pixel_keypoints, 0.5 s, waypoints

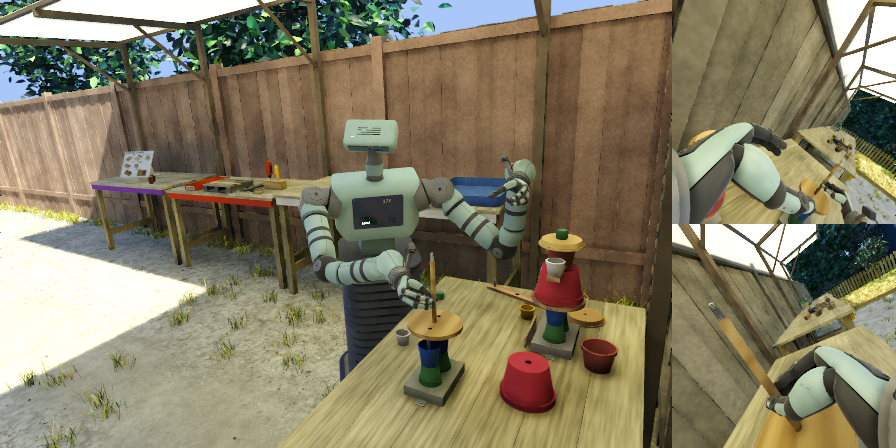R 232 187 1068, 77 31 -56, -64 26 -73, 7, tips 13 26 104, 17 45 106, 4 46 105. L 475 -74 1251, -84 44 -31, -43 -22 87, 66, tips 13 0 104, 18 -78 105, 3 -78 105. Base. Camera 728, -8 -96 -28

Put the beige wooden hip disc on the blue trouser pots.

R554586503595614498591618503t502511497i500492497m499498498 L694434500652456503677464497t500500500i500500500m500500500 B500500500
